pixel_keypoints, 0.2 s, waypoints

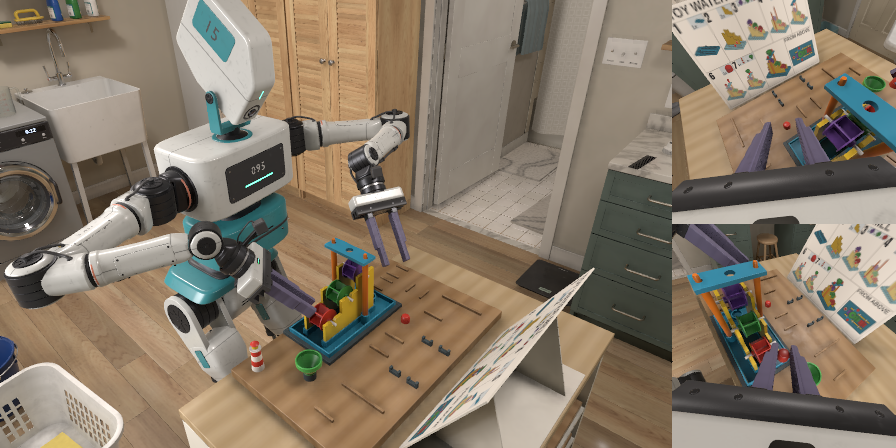R -59 172 1036, 72 55 42, 12 50 -86, 21. L 140 82 1163, 28 94 -21, -93 21 -29, 42. Camera 832, -3 -86 -51

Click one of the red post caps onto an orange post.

R437541494481579490482593499 L553498503549573503574568496
